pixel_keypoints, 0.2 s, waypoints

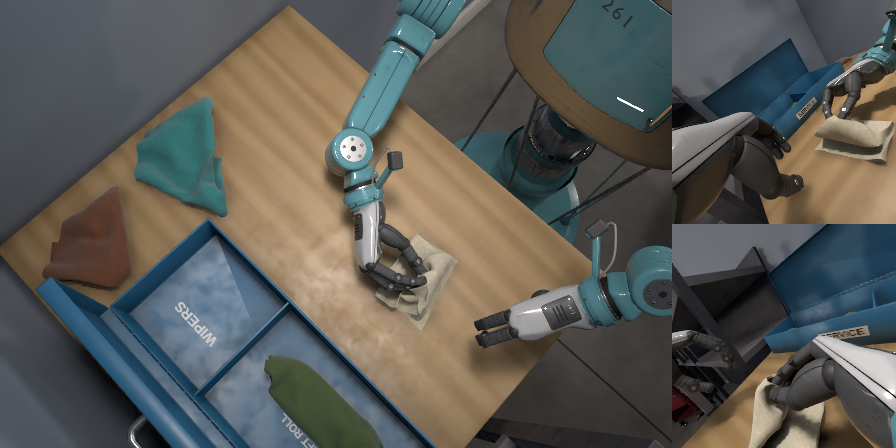R 126 83 880, 80 57 19, -52 81 -26, 0, tips 16 37 124, 22 52 125, 4 52 126. L 236 141 821, -30 27 92, 87 -33 38, 36, tips 15 -21 124, 21 -73 125, 4 -73 125. Base. Camera 1773, 1 -29 -96

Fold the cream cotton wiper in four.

R521516504584573504578589504t501516494i499491496m500495497 L712627501675631502644655499t500500500i500500500m500500500 B500500500
